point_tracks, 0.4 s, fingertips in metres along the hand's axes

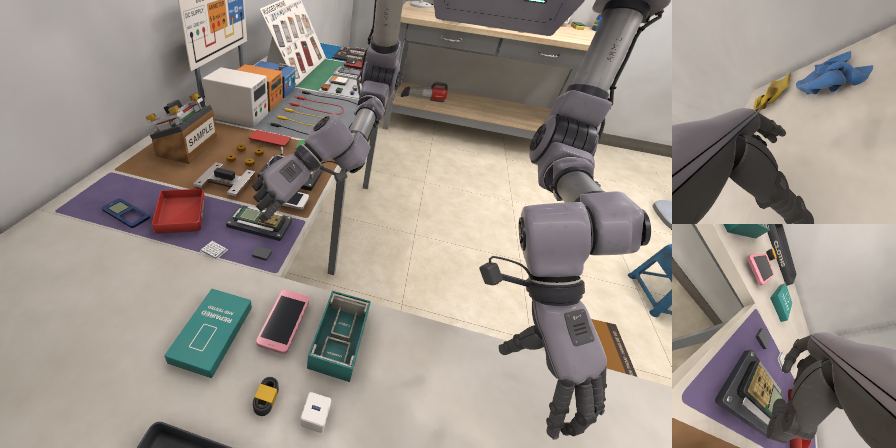R -159 -33 837, -62 49 61, -36 50 -78, 22, tips 16 20 108, 23 72 109, 5 43 74, -11 40 66, -27 37 60. L 275 227 519, -8 76 65, -29 -64 71, 96, tips 15 12 123, 26 -105 124, 5 -106 125, -16 -106 122, -40 -102 103. Base. Camera 585, 8 -75 -65
0: (294.2, 178.6, 0.764)
1: (269.4, 204.3, 0.853)
2: (259.8, 213.0, 0.820)
3 thumb: (0.016, 0.020, 0.108)
4 index: (0.023, 0.072, 0.109)
5 middle: (0.005, 0.043, 0.074)
6 ring: (-0.011, 0.040, 0.066)
7 little: (-0.027, 0.037, 0.060)
10: (573.0, 336.6, 0.441)
11: (504.8, 348.0, 0.560)
12: (560.1, 426.9, 0.478)
13 thumb: (0.015, 0.012, 0.123)
14 index: (0.026, -0.105, 0.124)
15 middle: (0.005, -0.106, 0.125)
16 ring: (-0.016, -0.106, 0.122)
17 little: (-0.040, -0.102, 0.103)
base: (0.000, 0.000, 0.000)

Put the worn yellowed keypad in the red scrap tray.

0: (293.9, 180.8, 0.767)
1: (269.4, 206.3, 0.856)
2: (259.9, 215.1, 0.823)
3 thumb: (0.015, 0.020, 0.108)
5 middle: (0.005, 0.043, 0.075)
6 ring: (-0.011, 0.039, 0.066)
7 little: (-0.027, 0.038, 0.060)
10: (573.0, 336.3, 0.441)
11: (504.8, 347.8, 0.560)
12: (560.1, 426.7, 0.478)
